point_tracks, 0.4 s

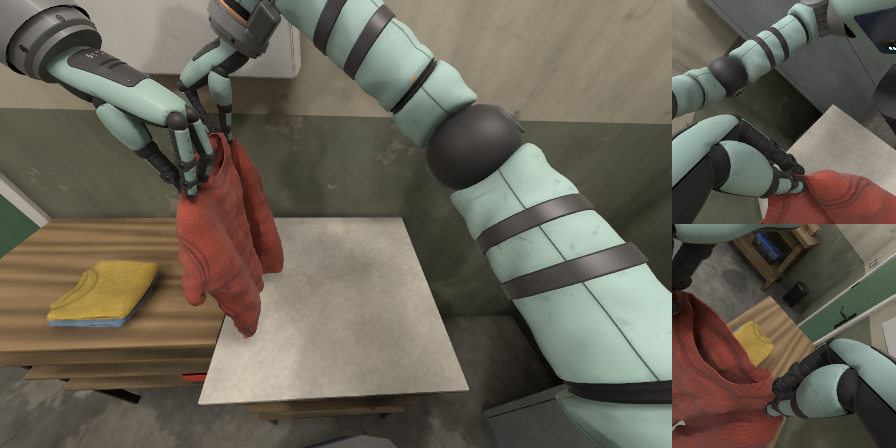R -163 -128 326, 0 73 68, -100 3 -4, 0, tips 11 36 105, 19 44 106, 4 44 106. L -156 -42 234, 0 74 68, -100 3 -4, 0, tips 13 -35 106, 19 -44 106, 2 -40 105. Base. Head -12 33. Camera 510, 4 -73 -68
0: (185.6, 24.7, 0.244)
1: (229.9, 134.7, 0.326)
2: (215.9, 135.0, 0.325)
3: (0.011, 0.036, 0.105)
4: (0.019, 0.044, 0.106)
5: (0.004, 0.044, 0.106)
10: (106.9, 32.2, 0.153)
11: (176.1, 183.1, 0.234)
12: (195.7, 182.6, 0.235)
13: (0.013, -0.035, 0.106)
14: (0.019, -0.044, 0.106)
15: (0.002, -0.040, 0.105)
base: (0.000, 0.000, 0.000)
head: (-0.208, 0.574)

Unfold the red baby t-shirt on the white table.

0: (199.2, 51.9, 0.265)
1: (237.6, 148.7, 0.348)
2: (224.4, 149.0, 0.347)
3: (0.015, 0.063, 0.093)
4: (0.016, 0.027, 0.098)
5: (0.004, 0.035, 0.101)
10: (134.6, 72.3, 0.173)
11: (189.8, 198.0, 0.255)
12: (208.1, 197.4, 0.256)
13: (0.015, -0.062, 0.094)
14: (0.015, -0.026, 0.098)
15: (0.004, -0.034, 0.102)
